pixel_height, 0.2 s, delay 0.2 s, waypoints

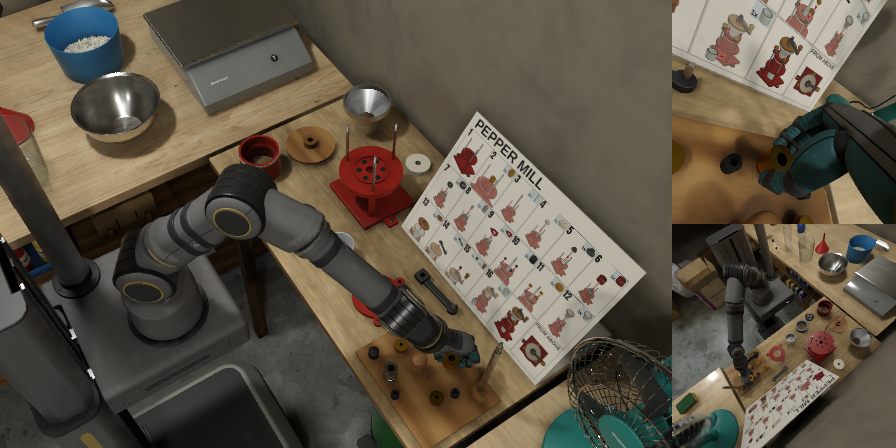R 210 1148 522, 0 100 0, 100 0 -5, 25, tips 13 19 104, 18 57 105, 3 56 105. Base. Camera 1183, 0 81 58, 100 0 0

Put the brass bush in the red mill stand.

R452352047500500500482t501515497i500490497m500495498 B500501500
